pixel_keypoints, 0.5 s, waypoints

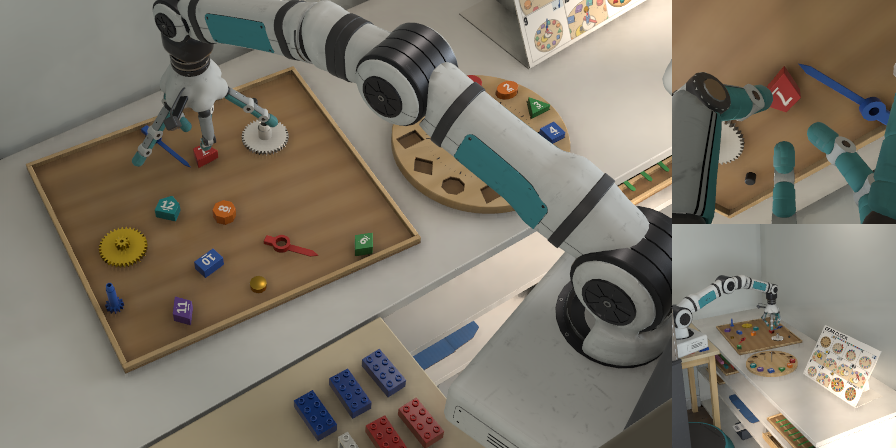R -222 -152 1688, -1 61 79, -38 -73 56, 39, tips 0 -27 146, 113 -36 129, 16 22 147, -16 22 147, -113 -37 129. Base. Camera 1316, 2 -61 -79

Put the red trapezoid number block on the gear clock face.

R361311520373404520364370518t500502501i500500500m499499501r501499501l499500499 B500500500
